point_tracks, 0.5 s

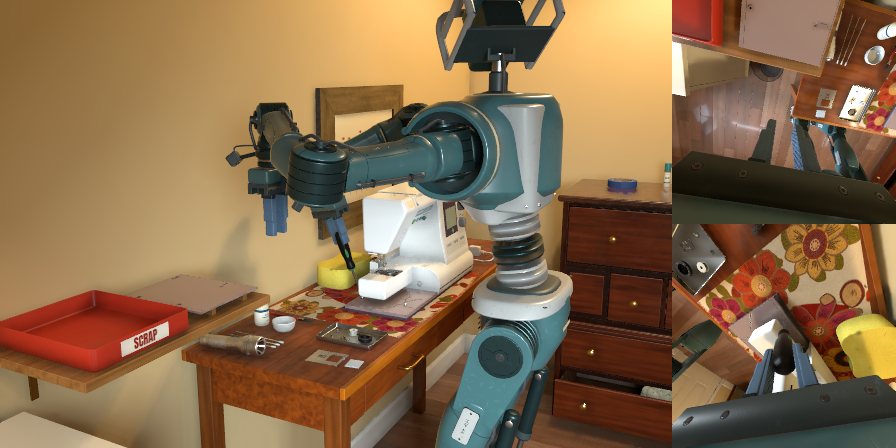R 13 42 1863, 34 92 21, -61 4 79, 25. L -115 8 1324, 1 98 21, 51 -19 84, 23. Base. Camera 1382, -2 -98 -21
0: (324.8, 197.6, 1.837)
1: (345.0, 238.1, 1.845)
2: (334.8, 238.5, 1.881)
10: (273.5, 165.2, 1.299)
11: (281.8, 224.8, 1.343)
12: (268.9, 229.1, 1.306)
base: (0.000, 0.000, 0.000)

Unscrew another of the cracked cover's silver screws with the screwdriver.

0: (325.1, 198.3, 1.838)
1: (343.4, 237.6, 1.865)
2: (336.5, 240.4, 1.862)
10: (273.6, 165.2, 1.299)
11: (281.9, 224.8, 1.343)
12: (269.0, 229.1, 1.306)
